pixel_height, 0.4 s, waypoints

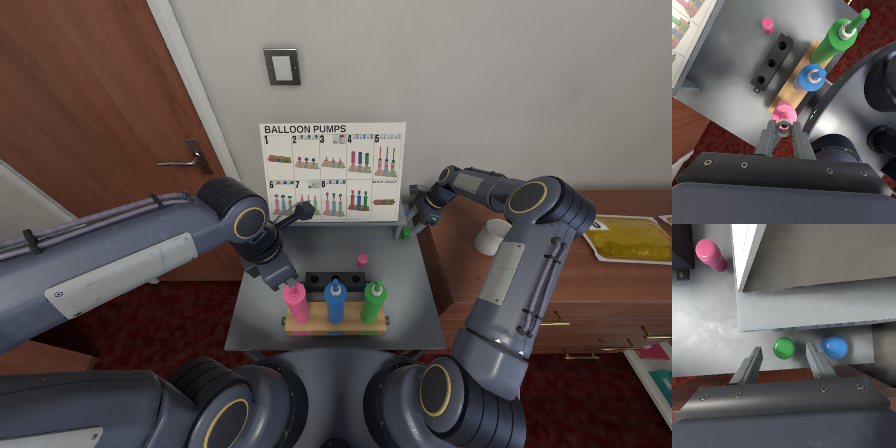R 269 669 537, -35 94 0, -1 0 100, 62. L -98 445 226, 15 98 9, 50 0 -87, 22. Base. Camera 743, 0 78 63, 100 0 0

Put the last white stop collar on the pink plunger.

R409225067500500499500 L287276291500500500478 B500500500
